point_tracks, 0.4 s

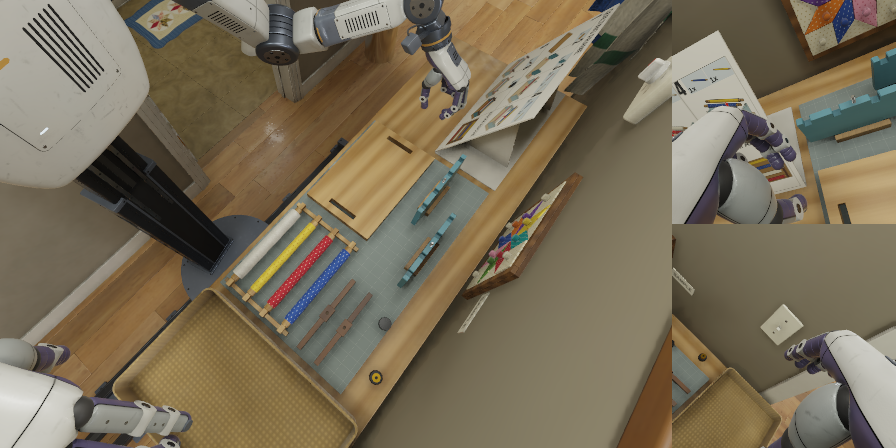R -173 130 256, 1 37 93, 90 41 -18, 96, tips 15 -12 123, 21 106 124, 4 106 125, -13 107 122, -28 104 102. L 226 -264 754, -11 46 88, -89 -45 12, 32, tips 15 -23 125, 24 -70 125, 7 -70 125, -10 -40 66, -22 -39 60. Base. Camera 802, -2 -37 -93
0: (-67.3, 419.6, 0.144)
1: (54.3, 355.2, 0.266)
2: (171.1, 430.0, 0.246)
3: (0.015, -0.012, 0.123)
4: (0.021, 0.106, 0.124)
5: (0.004, 0.106, 0.125)
6: (-0.013, 0.107, 0.122)
7: (-0.028, 0.104, 0.102)
10: (457.4, 60.0, 0.648)
11: (423.8, 102.3, 0.757)
12: (444.8, 111.6, 0.751)
13: (0.015, -0.023, 0.125)
14: (0.024, -0.070, 0.125)
15: (0.007, -0.070, 0.125)
16: (-0.010, -0.040, 0.066)
17: (-0.022, -0.039, 0.060)
base: (0.000, 0.000, 0.000)

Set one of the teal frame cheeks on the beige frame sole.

0: (-69.5, 419.4, 0.144)
1: (53.5, 354.8, 0.266)
2: (170.4, 429.6, 0.245)
10: (473.4, 112.1, 0.599)
11: (440.7, 144.7, 0.716)
12: (461.7, 157.1, 0.704)
14: (0.024, -0.070, 0.126)
16: (-0.010, -0.041, 0.066)
17: (-0.021, -0.040, 0.060)
